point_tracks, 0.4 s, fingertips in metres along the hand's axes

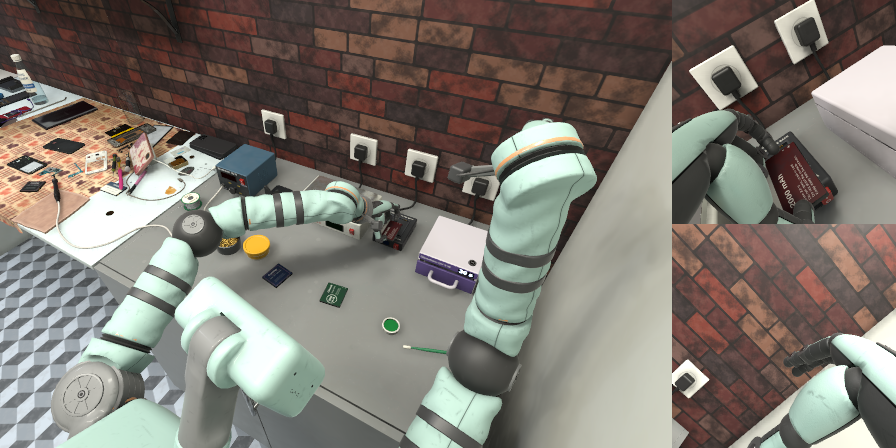R 269 -84 547, 26 33 91, 41 -89 20, 81, tips 13 -10 103, 18 89 104, 3 90 105. L 136 16 939, 38 71 59, -54 69 -49, 33, tips 14 -9 92, 13 -70 92, 5 -37 53. Camera 1488, -1 -73 -68
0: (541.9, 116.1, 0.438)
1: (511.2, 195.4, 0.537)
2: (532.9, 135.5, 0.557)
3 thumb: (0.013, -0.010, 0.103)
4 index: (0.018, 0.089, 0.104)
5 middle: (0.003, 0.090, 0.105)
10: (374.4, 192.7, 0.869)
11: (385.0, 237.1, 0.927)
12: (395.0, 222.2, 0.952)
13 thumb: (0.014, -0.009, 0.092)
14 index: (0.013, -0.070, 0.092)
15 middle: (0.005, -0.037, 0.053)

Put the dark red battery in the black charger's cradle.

0: (542.0, 116.3, 0.438)
1: (511.1, 195.5, 0.537)
2: (532.8, 135.6, 0.558)
10: (381.6, 184.5, 0.910)
11: (393.7, 224.5, 0.973)
12: (399.8, 214.0, 0.992)
13 thumb: (0.014, -0.019, 0.090)
14 index: (0.015, -0.058, 0.089)
15 middle: (0.005, -0.037, 0.054)
